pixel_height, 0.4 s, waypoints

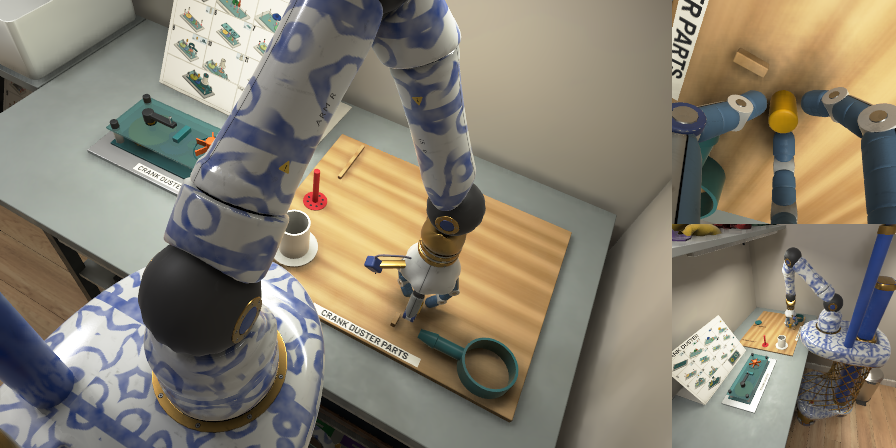R 191 745 418, 0 100 0, 46 0 89, 30, tips 0 -23 146, 20 12 146, -19 11 146. Base. Camera 785, 6 79 61, 100 -7 0

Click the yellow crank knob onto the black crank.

R416300040500500500489t500507500i494497500m504497500 B500500500
